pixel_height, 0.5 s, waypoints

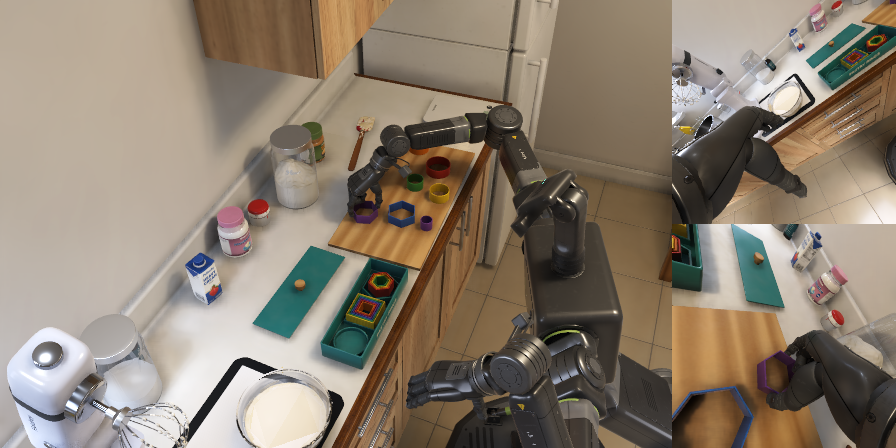R 0 1292 1421, 0 100 0, -93 0 -38, 43, tips 15 7 125, 15 86 126, 6 43 74, -10 41 66, -21 39 60. L 133 1047 640, 0 100 0, 90 0 -43, 96, tips 15 12 123, 21 -106 124, 4 -106 125, -13 -107 122, -28 -104 102. Base. Camera 1331, -4 69 73, 100 6 0

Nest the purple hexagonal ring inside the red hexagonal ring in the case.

R364208041500500500483t501517499i501485499m500500495r500500495l501501495 L448401284 B500500500
